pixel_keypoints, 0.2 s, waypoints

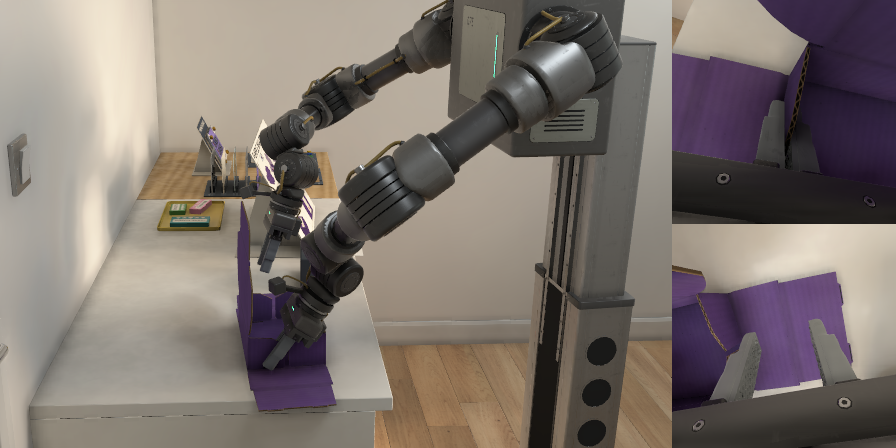R -151 83 1826, -33 93 15, -18 -21 96, 44. L -119 249 1573, -58 80 15, -19 -31 93, 2. Base. Camera 745, 1 -95 -31

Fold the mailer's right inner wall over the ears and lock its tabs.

R442467526427550526424539525 L473637503434711501436717505 B500500500
